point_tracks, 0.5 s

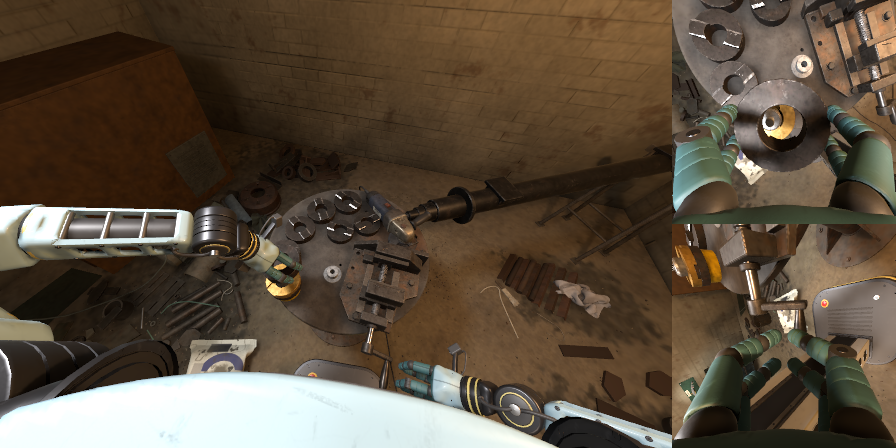R 164 365 534, -69 23 68, 63 66 41, 5, tips 18 -10 131, 19 12 131, -19 11 131, -19 -11 131. L -142 98 572, 27 39 88, 77 46 -44, 89, tips 19 50 131, 19 -55 131, -19 -54 132, -19 51 132. Base. Head 9 54. Camera 1472, 0 -59 -81
0: (457.3, 390.0, 0.452)
1: (401.0, 374.1, 0.529)
2: (406.3, 378.2, 0.539)
3: (0.018, -0.010, 0.131)
4: (0.019, 0.012, 0.131)
5: (-0.019, 0.011, 0.131)
6: (-0.019, -0.011, 0.131)
10: (250.9, 248.0, 0.466)
11: (294.1, 273.5, 0.548)
12: (265.7, 250.4, 0.596)
13: (0.019, 0.050, 0.131)
14: (0.019, -0.055, 0.131)
15: (-0.019, -0.054, 0.132)
16: (-0.019, 0.051, 0.132)
base: (0.000, 0.000, 0.000)
head: (0.150, 0.941)

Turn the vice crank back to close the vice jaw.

0: (453.3, 397.0, 0.451)
1: (398.9, 380.5, 0.532)
2: (405.0, 383.5, 0.542)
3: (0.018, -0.011, 0.131)
4: (0.019, 0.011, 0.131)
10: (250.7, 254.6, 0.481)
11: (287.1, 276.7, 0.572)
12: (262.6, 255.9, 0.607)
13: (0.018, 0.021, 0.129)
14: (0.020, -0.005, 0.125)
15: (-0.019, -0.006, 0.126)
16: (-0.019, 0.006, 0.125)
